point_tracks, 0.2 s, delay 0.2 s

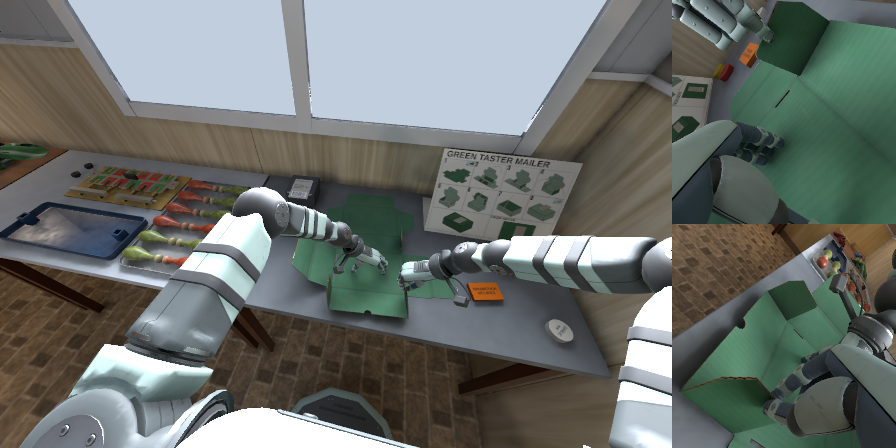R 203 181 664, 1 67 75, -96 -21 19, 0, tips 13 38 103, 15 48 105, 5 37 61, -8 34 54. L 106 155 772, 1 65 76, -100 -3 4, 81, tips 13 10 103, 18 -89 104, 1 -95 105, -11 -90 102. Base. Camera 698, 0 -66 -75
0: (417.3, 264.3, 0.574)
1: (410.1, 287.8, 0.662)
2: (402.9, 285.9, 0.666)
3: (0.013, 0.038, 0.103)
4: (0.015, 0.048, 0.105)
5: (0.005, 0.037, 0.061)
6: (-0.008, 0.034, 0.054)
10: (370.9, 249.5, 0.681)
11: (351.8, 269.3, 0.774)
12: (382.4, 270.5, 0.770)
13: (0.013, 0.010, 0.103)
14: (0.018, -0.089, 0.104)
15: (0.001, -0.095, 0.105)
16: (-0.011, -0.090, 0.102)
base: (0.000, 0.000, 0.000)

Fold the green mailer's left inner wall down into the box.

0: (414.4, 251.9, 0.617)
1: (407.8, 275.5, 0.705)
2: (401.1, 273.8, 0.708)
3: (0.018, 0.071, 0.081)
4: (0.021, 0.017, 0.084)
5: (0.005, 0.037, 0.057)
6: (-0.008, 0.034, 0.052)
10: (371.6, 251.9, 0.688)
11: (351.1, 271.3, 0.779)
12: (381.3, 273.1, 0.778)
13: (0.013, 0.010, 0.104)
14: (0.018, -0.090, 0.105)
15: (0.001, -0.090, 0.107)
16: (-0.010, -0.090, 0.102)
